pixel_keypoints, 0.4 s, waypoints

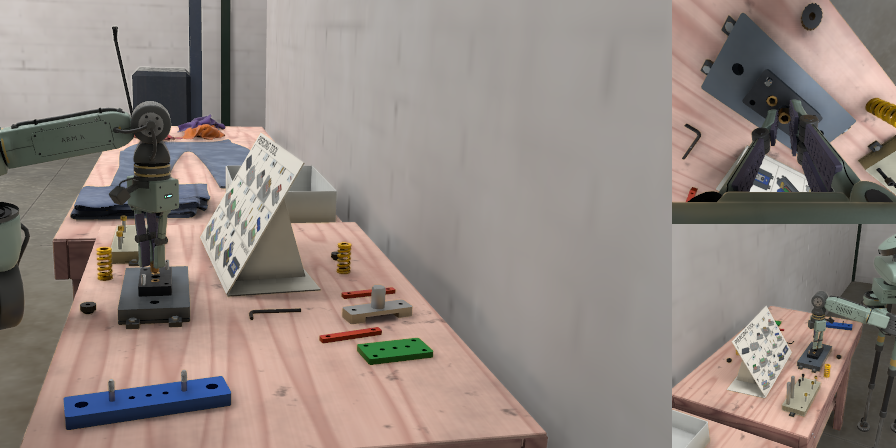R -331 60 1367, -3 97 25, -78 -18 59, 14. Base. Camera 497, 4 -97 -25

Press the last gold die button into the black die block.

R319457501325554502315550500 B500500500
